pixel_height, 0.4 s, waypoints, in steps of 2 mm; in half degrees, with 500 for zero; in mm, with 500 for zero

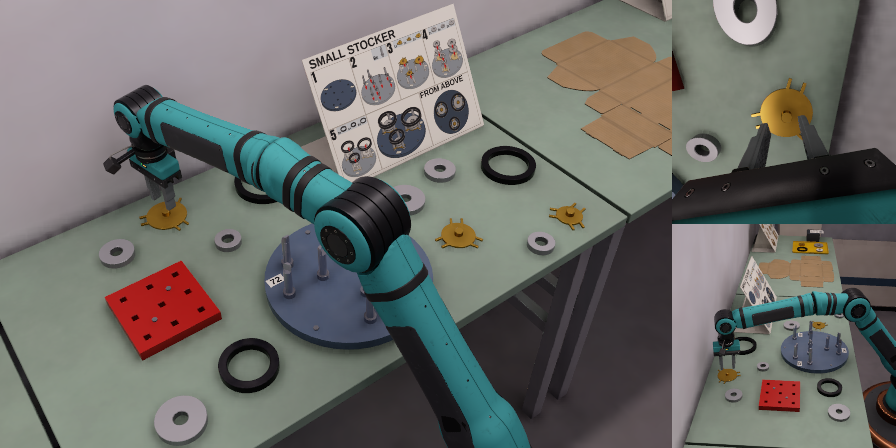R -391 1044 1171, 0 100 0, -75 0 66, 39. Camera 1899, -1 69 72, 100 2 0

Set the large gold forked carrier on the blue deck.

R165209409500500500500
